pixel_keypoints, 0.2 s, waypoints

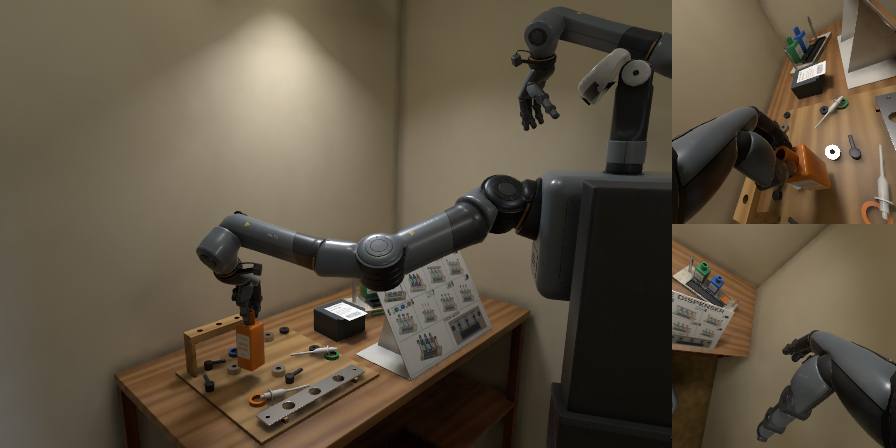R 539 -273 1220, 36 93 3, -11 1 99, 96, tips 17 -13 122, 29 106 123, 6 107 125, -18 107 121. L -211 221 1136, 2 98 22, -22 22 -95, 16, tips 17 -30 123, 25 -64 124, 6 -63 125, -13 -42 57. Base. Camera 653, -1 -97 -23

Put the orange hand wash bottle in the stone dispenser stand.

R688279499716335500691351500t500500500i500500500m500500500r500500500 L440532554441602560443597547t503477492i499514495m500514494r500500500 B500500500
